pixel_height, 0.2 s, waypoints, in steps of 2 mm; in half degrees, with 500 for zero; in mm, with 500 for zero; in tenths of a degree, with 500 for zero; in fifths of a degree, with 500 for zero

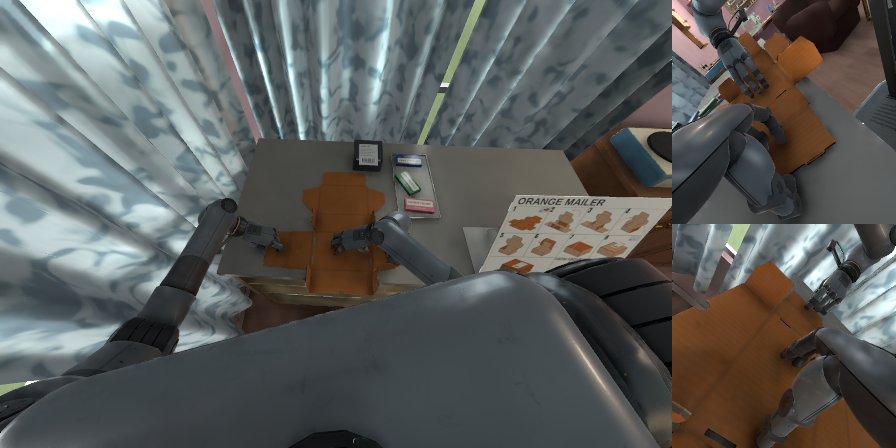R 50 733 288, -4 100 8, -100 -4 3, 94, tips 16 -12 122, 28 99 126, 6 99 124, -17 101 121. L -229 747 302, 11 99 0, -99 11 4, 25, tips 17 -18 108, 27 -75 109, 6 -44 75, -13 -40 67. Base. Head -14 62. Camera 1529, 0 88 47, 100 0 0

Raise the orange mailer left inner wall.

R350251391498499499497t500504501i500502499m500502501r500500500 L271247390500500500501t500500500i500500500m500500501r500501500 B500500500 E501500
